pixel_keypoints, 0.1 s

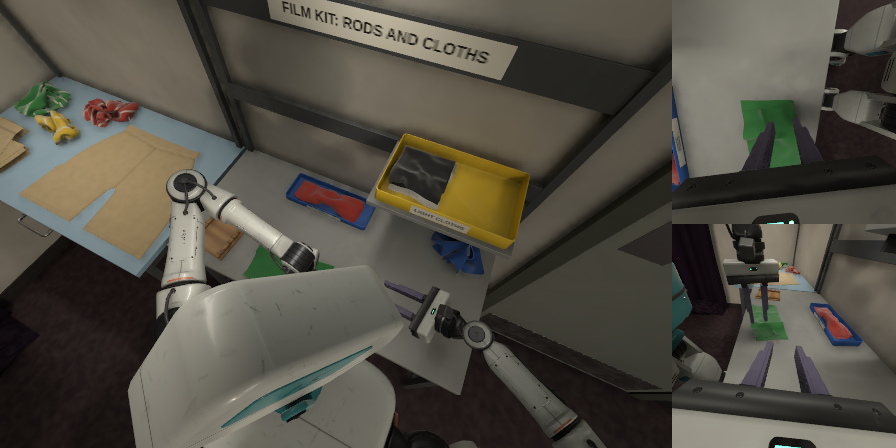R 135 191 853, -73 -25 64, 59 -70 40, 40. L -79 187 930, 3 42 91, -23 89 -40, 34. Base. Camera 973, -1 -49 -87

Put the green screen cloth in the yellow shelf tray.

R585627500 L474583514475611511480586512 B500500500
